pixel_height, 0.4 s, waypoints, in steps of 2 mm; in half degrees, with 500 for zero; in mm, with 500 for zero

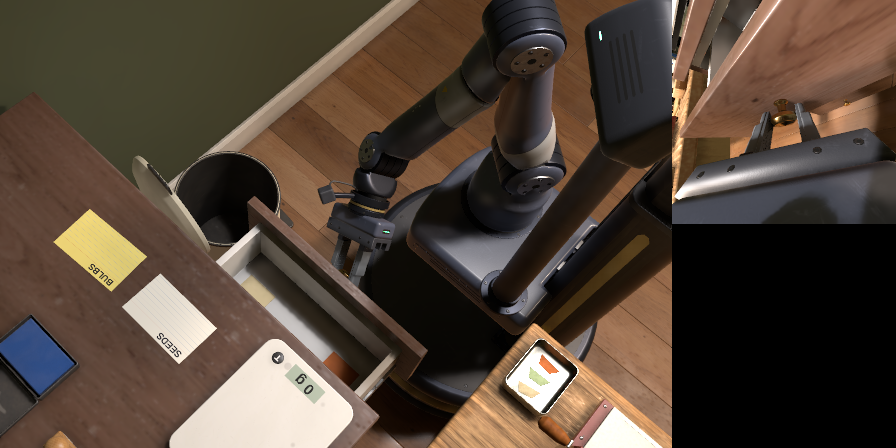R 102 1201 467, -26 57 -78, -64 50 58, 34. Camera 1897, 7 90 43, 100 -7 0

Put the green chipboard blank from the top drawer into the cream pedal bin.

R388231348501500500466
